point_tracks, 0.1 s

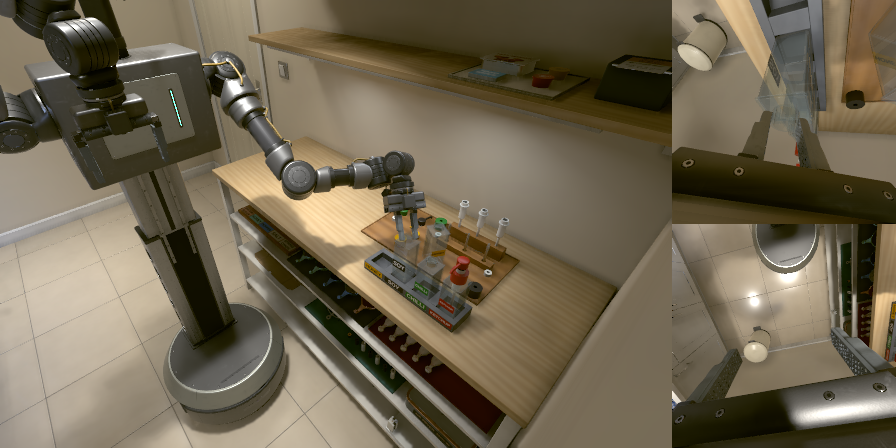R -393 -114 667, 2 79 61, 74 -42 52, 110. L 209 33 992, 13 99 0, 97 -13 19, 31. Base. Camera 819, -2 -79 -61
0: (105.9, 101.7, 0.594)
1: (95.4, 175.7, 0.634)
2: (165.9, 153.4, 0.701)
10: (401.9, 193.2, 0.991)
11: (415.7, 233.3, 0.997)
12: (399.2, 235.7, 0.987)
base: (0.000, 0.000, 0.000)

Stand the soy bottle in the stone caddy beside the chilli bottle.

0: (106.1, 101.6, 0.594)
1: (95.5, 175.6, 0.634)
2: (166.1, 153.3, 0.701)
10: (401.9, 193.5, 0.993)
11: (414.3, 233.6, 0.999)
12: (400.2, 235.8, 0.990)
